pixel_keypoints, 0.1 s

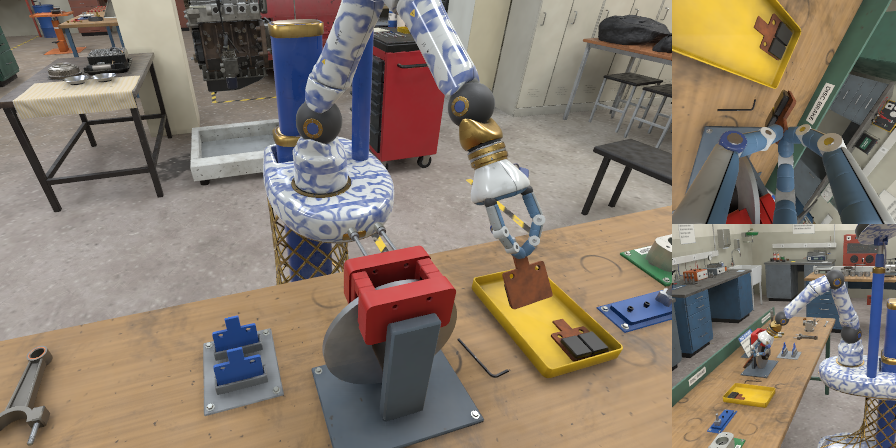R 302 42 642, 31 95 -3, 13 -7 -99, 0, tips 0 -9 145, 5 5 144, -4 5 145. Base. Camera 608, -1 -83 -56

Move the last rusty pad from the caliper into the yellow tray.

R662456582674554593697549531t500532476i466478463m534477460 B500500500
